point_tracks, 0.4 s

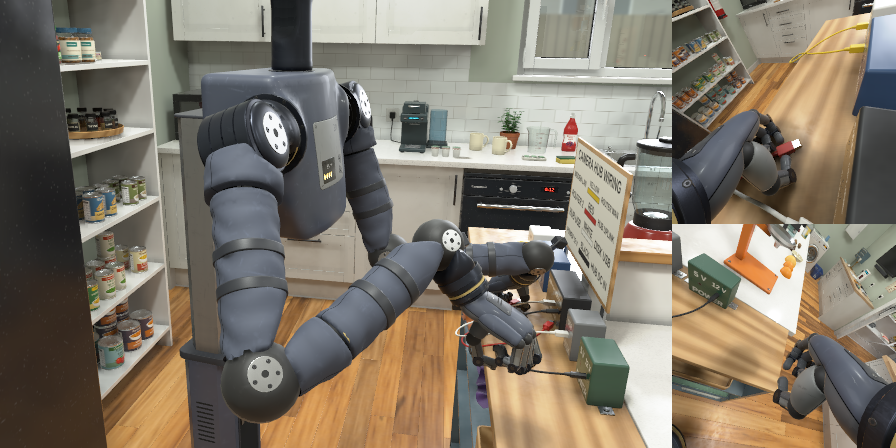R 245 222 863, -1 95 30, 95 11 -30, 4, tips 18 33 106, 18 61 108, 6 43 74, -10 40 66, -22 39 59. L 429 201 1410, 27 84 47, 56 26 -79, 10, tips 17 -29 106, 18 -65 108, 6 -44 74, -10 -40 66, -21 -39 59. Base. Camera 607, 1 -95 -30
0: (508.7, 298.8, 0.827)
1: (492.1, 371.2, 0.867)
2: (508.8, 374.3, 0.860)
3: (0.018, 0.033, 0.106)
4: (0.018, 0.061, 0.108)
5: (0.006, 0.043, 0.074)
6: (-0.010, 0.040, 0.066)
7: (-0.022, 0.039, 0.059)
10: (505.5, 265.9, 1.353)
11: (517.1, 308.2, 1.398)
12: (507.1, 303.6, 1.421)
13: (0.017, -0.029, 0.106)
14: (0.018, -0.065, 0.108)
15: (0.006, -0.044, 0.074)
16: (-0.010, -0.040, 0.066)
17: (-0.021, -0.039, 0.059)
base: (0.000, 0.000, 0.000)

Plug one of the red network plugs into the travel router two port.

0: (508.9, 298.8, 0.828)
1: (492.3, 371.2, 0.867)
2: (508.9, 374.2, 0.860)
7: (-0.021, 0.039, 0.059)
10: (505.6, 266.6, 1.354)
11: (516.1, 308.4, 1.400)
12: (508.2, 304.8, 1.419)
13: (0.017, -0.033, 0.106)
14: (0.018, -0.061, 0.108)
